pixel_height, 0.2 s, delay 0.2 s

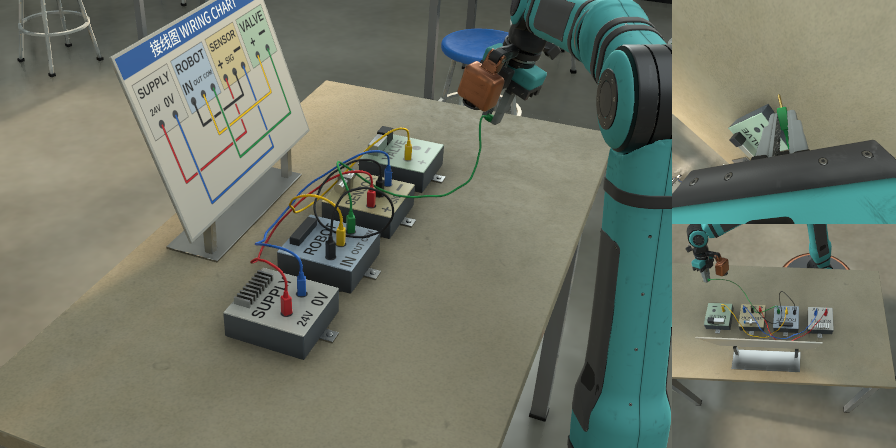R 298 709 1479, -24 96 14, 70 27 -66, 12. Camera 835, 0 54 84, 100 -1 0

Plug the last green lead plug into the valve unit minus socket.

R476100153482521529488
